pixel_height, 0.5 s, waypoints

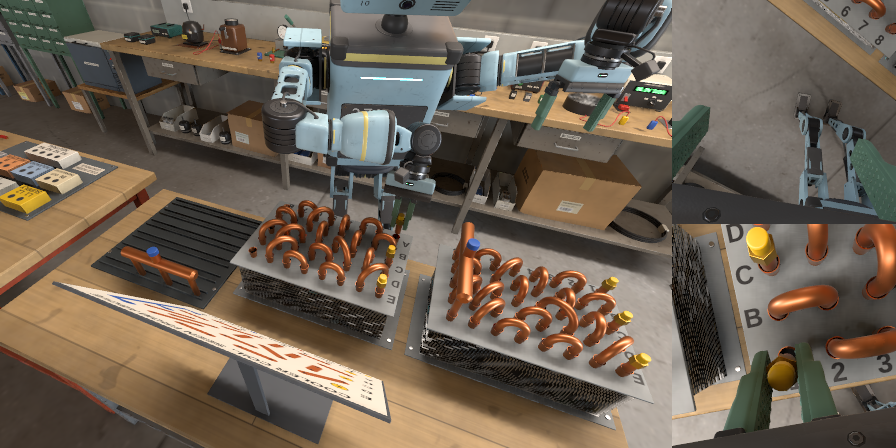R 183 507 566, -12 93 -35, -94 0 33, 19. L 508 265 637, 0 100 0, -100 0 -4, 110. Base. Camera 705, 3 67 74, 100 -5 0

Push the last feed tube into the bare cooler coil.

R397227185500501500481 L563123439500500501500 B500500500
